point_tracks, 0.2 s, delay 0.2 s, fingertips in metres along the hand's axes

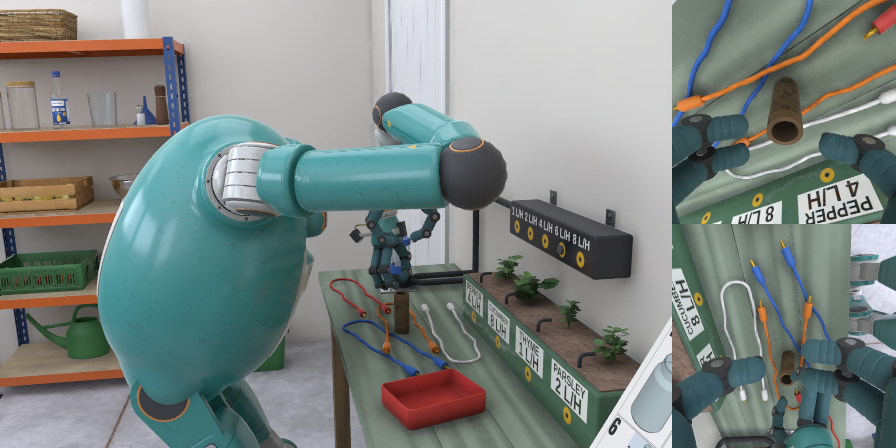R 123 34 1155, 10 96 25, -99 10 0, 24, tips 0 -21 129, 12 20 131, -12 20 131. L 128 129 1320, 20 98 9, 50 -18 84, 47, tips 0 33 129, 12 -32 131, -12 -32 131. Base. Camera 497, -3 -98 -20
0: (398.0, 177.2, 1.125)
1: (414.8, 240.7, 1.155)
2: (390.9, 243.1, 1.155)
3 thumb: (0.000, -0.021, 0.129)
4 index: (0.012, 0.020, 0.131)
5 middle: (-0.012, 0.020, 0.131)
10: (385.5, 228.7, 1.309)
11: (403.2, 280.8, 1.348)
12: (389.6, 289.4, 1.291)
13 thumb: (0.000, 0.033, 0.129)
14 index: (0.012, -0.032, 0.131)
15 middle: (-0.012, -0.032, 0.131)
base: (0.000, 0.000, 0.000)

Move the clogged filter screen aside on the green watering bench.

3 thumb: (0.000, -0.022, 0.129)
10: (387.9, 244.3, 1.313)
11: (404.7, 296.3, 1.349)
12: (392.9, 304.4, 1.299)
13 thumb: (0.000, 0.029, 0.129)
14 index: (0.012, -0.027, 0.131)
15 middle: (-0.012, -0.027, 0.131)
